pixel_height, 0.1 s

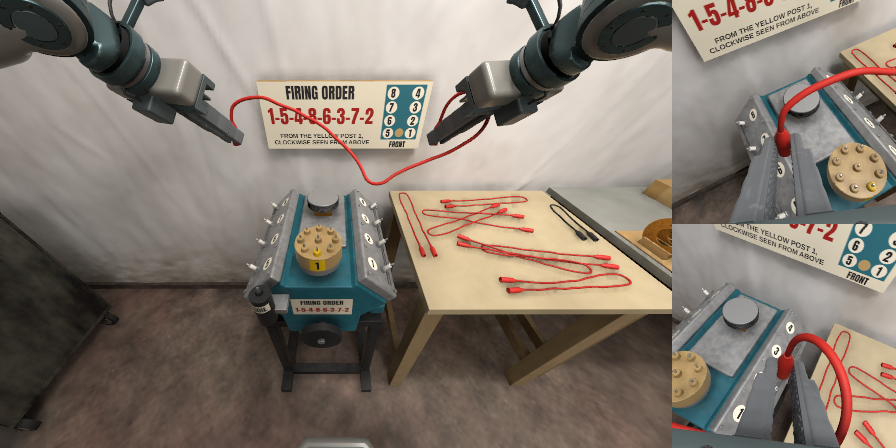R 203 160 456, -25 70 67, 94 0 34, 15. L -205 158 456, 24 71 66, 94 0 -34, 14. Base. Head 0 40. Camera 576, 0 65 76, 100 0 0

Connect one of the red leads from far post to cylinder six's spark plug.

R409148389501492500485 L224143395496494495486 B500500500 E500500
